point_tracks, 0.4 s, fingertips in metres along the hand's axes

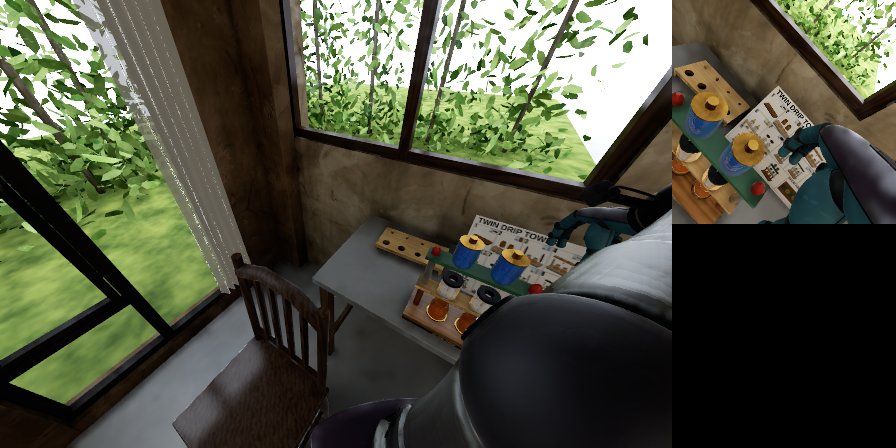R 450 61 436, 0 79 62, 33 -58 74, 70, tips 15 4 124, 24 89 126, 6 89 126, -10 40 66, -22 39 60. Base. Camera 1529, 0 -79 -62
0: (612.9, 202.0, 0.362)
1: (577.1, 271.4, 0.402)
2: (556.5, 239.3, 0.470)
3 thumb: (0.015, 0.004, 0.124)
4 index: (0.024, 0.089, 0.126)
5 middle: (0.006, 0.089, 0.126)
6 ring: (-0.010, 0.040, 0.066)
7 little: (-0.022, 0.039, 0.060)
base: (0.000, 0.000, 0.000)

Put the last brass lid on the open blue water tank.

done
